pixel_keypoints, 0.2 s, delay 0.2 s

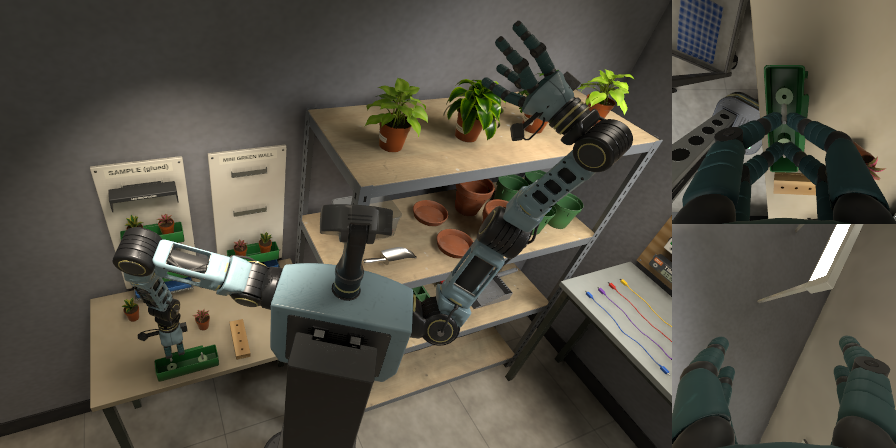R 290 -287 779, -65 -73 23, -15 -17 -97, 112, tips 19 -66 131, 19 66 131, -19 66 131, -19 -66 131. L -518 407 1444, -9 75 66, -37 -64 68, 1, tips 18 9 131, 19 -9 131, -19 -6 130, -19 6 130. Base. Camera 1421, 11 -75 -66

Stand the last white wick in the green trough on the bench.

R717321501657280500673220501i500500500m500500500 L333655499338684497339690501t500492497i500514494m500510495r500490495 B500500500
